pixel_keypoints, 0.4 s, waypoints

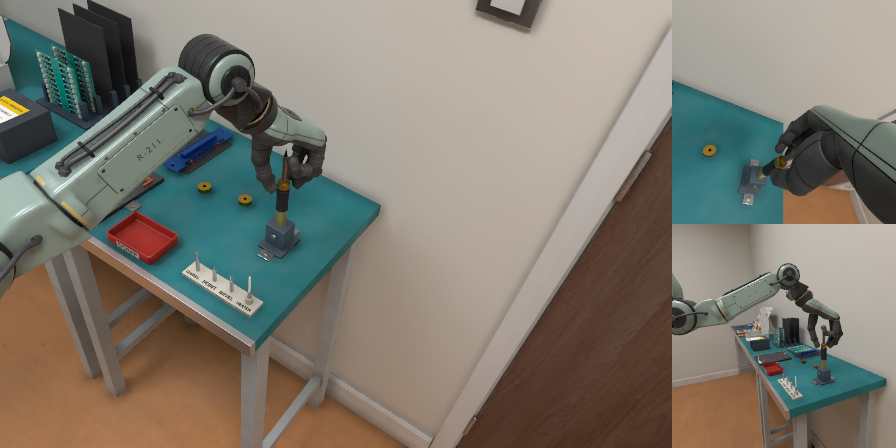R -86 -72 861, -13 71 69, 79 -35 51, 24, tips 19 34 149, 31 78 150, 8 78 150, -13 48 80. Camera 702, 13 -72 -69

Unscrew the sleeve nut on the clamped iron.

R451339504431432511462434494t500500500i500500500m500500500r500500499
